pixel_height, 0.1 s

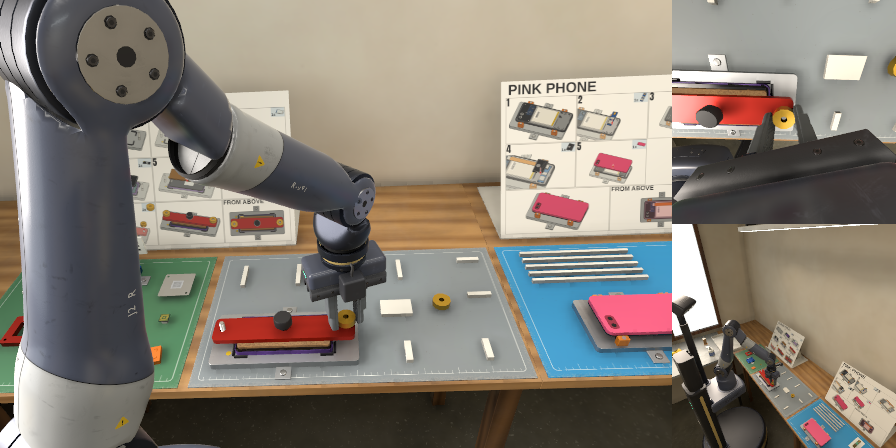R -9 544 491, 0 100 -1, 95 1 32, 29. Base. Camera 596, -3 60 80, 100 4 0

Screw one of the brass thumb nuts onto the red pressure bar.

R345316051500557499494 B500500500
